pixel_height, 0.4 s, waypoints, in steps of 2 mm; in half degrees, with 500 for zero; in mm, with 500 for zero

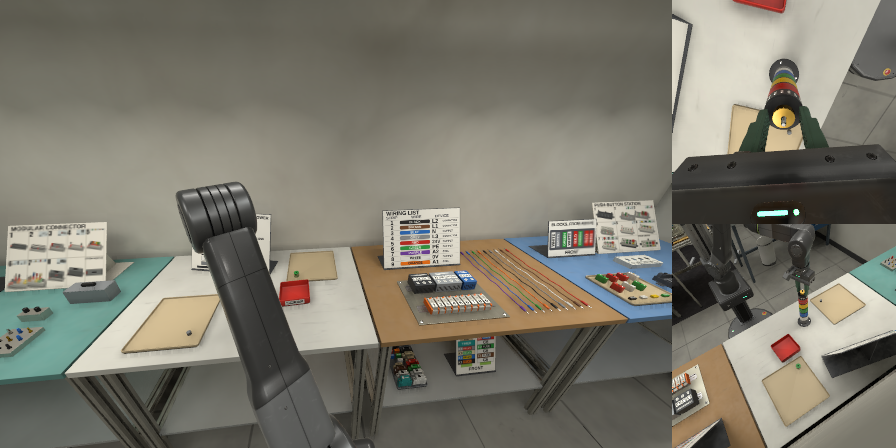R -367 473 649, 0 100 0, 44 0 -90, 36. Camera 1528, 0 44 90, 100 0 0

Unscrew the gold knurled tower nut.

R231264527500603500500
